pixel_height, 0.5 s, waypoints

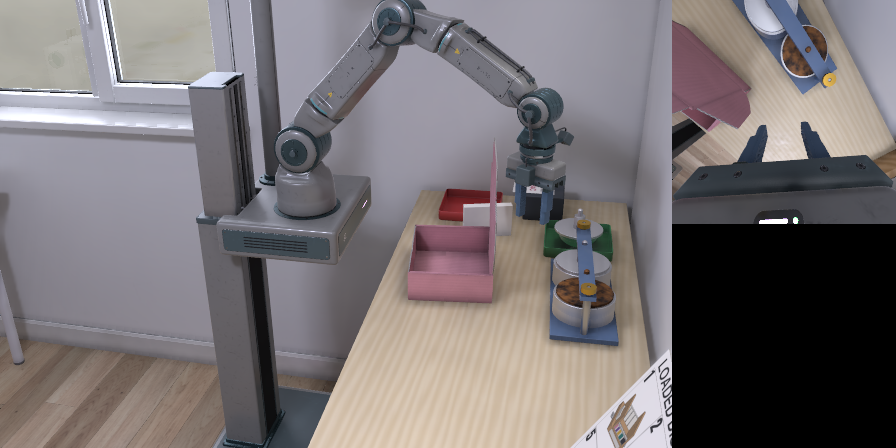R 373 679 1432, 0 100 0, 67 0 -74, 48. Base. Camera 958, -2 43 90, 100 5 0

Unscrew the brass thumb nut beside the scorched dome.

R581261185500605499500 B500500500
